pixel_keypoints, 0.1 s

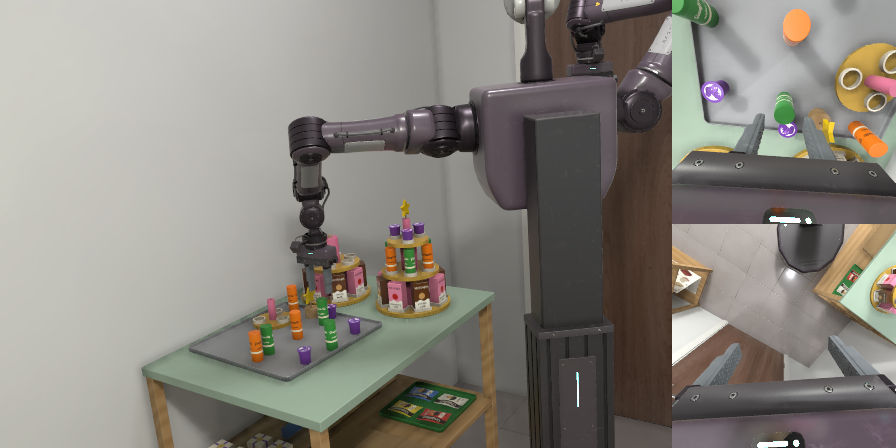R 697 -318 1897, 10 97 23, -99 10 1, 110. L -43 177 1922, 10 97 24, -78 -7 62, 48. Base. Camera 730, -10 -97 -23

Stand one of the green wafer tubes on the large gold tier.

R750259500 L479537501 B500500500
